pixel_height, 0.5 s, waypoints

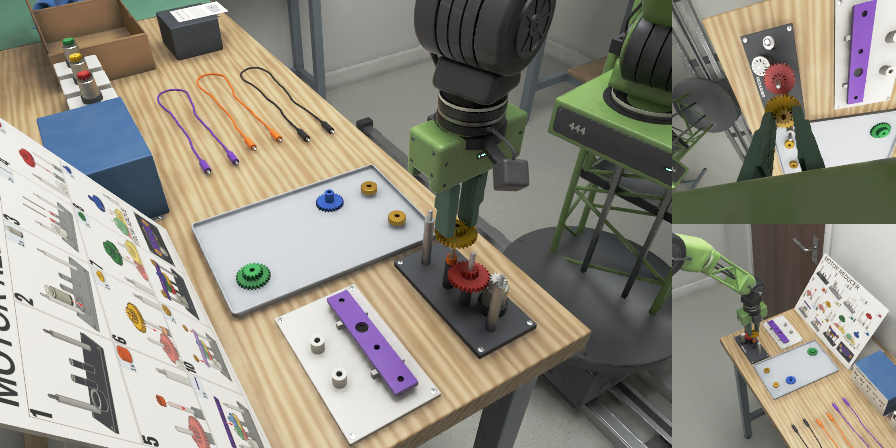R 118 412 461, 0 100 0, -85 0 -52, 22. Camera 514, -3 66 75, 100 4 0

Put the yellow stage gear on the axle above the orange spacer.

R454234092500500501478
